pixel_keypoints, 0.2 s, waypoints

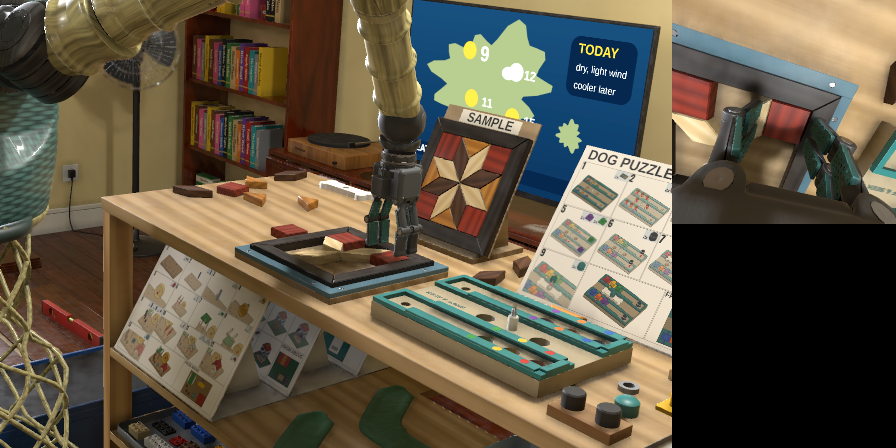R 104 32 1785, -6 96 28, 64 26 -73, 65. Base. Camera 1486, 7 -96 -28

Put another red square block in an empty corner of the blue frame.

R548415514527497514560516513 B500500500
